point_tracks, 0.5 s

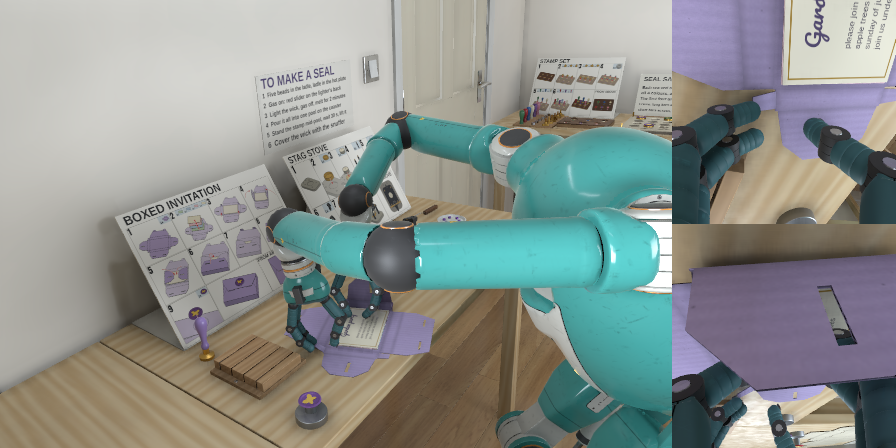R 46 183 1095, 2 100 -9, 96 -4 -28, 23, tips 0 -21 146, 12 19 146, -12 20 147. L -27 223 994, 26 92 28, 92 -16 -35, 31, tips 0 24 145, 12 -26 147, -12 -23 147. Base. Camera 607, -7 -93 -37
0: (355.4, 252.8, 1.106)
1: (346.6, 309.5, 1.101)
2: (366.6, 309.6, 1.089)
3: (0.000, -0.021, 0.146)
4: (0.012, 0.019, 0.146)
5: (-0.012, 0.020, 0.147)
10: (303.7, 283.5, 0.960)
11: (333.4, 338.2, 0.985)
12: (309.1, 340.3, 1.003)
13: (0.000, 0.024, 0.145)
14: (0.012, -0.026, 0.147)
15: (-0.012, -0.023, 0.147)
base: (0.000, 0.000, 0.000)

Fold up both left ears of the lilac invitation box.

0: (356.4, 257.3, 1.110)
1: (346.3, 313.7, 1.107)
2: (368.3, 314.1, 1.093)
4: (0.012, 0.028, 0.150)
5: (-0.012, 0.020, 0.146)
10: (304.4, 284.3, 0.961)
11: (330.7, 339.2, 0.988)
12: (314.5, 340.7, 1.000)
14: (0.012, -0.011, 0.143)
15: (-0.012, -0.024, 0.147)
